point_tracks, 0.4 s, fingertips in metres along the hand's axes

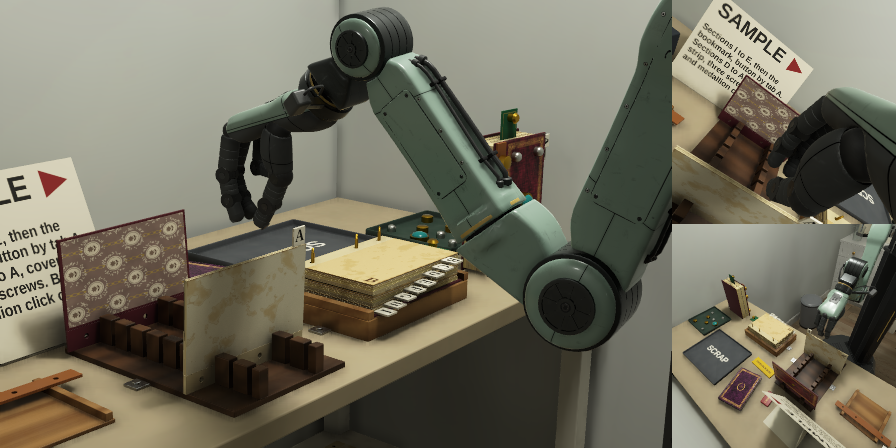R -99 -17 1330, -14 92 36, -76 -33 56, 10, tips 19 41 149, 31 71 150, 8 71 150, -14 48 80. Base. Camera 535, 1 -97 -26
0: (263.2, 111.8, 1.287)
1: (260.9, 212.8, 1.321)
2: (242.7, 204.6, 1.338)
3 thumb: (0.019, 0.041, 0.149)
4 index: (0.031, 0.071, 0.150)
5 middle: (0.008, 0.071, 0.150)
6 ring: (-0.014, 0.048, 0.080)
base: (0.000, 0.000, 0.000)

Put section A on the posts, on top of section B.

0: (256.3, 123.4, 1.286)
1: (255.5, 224.9, 1.317)
2: (237.2, 217.2, 1.335)
3 thumb: (0.020, 0.042, 0.149)
4 index: (0.032, 0.071, 0.150)
6 ring: (-0.013, 0.048, 0.080)
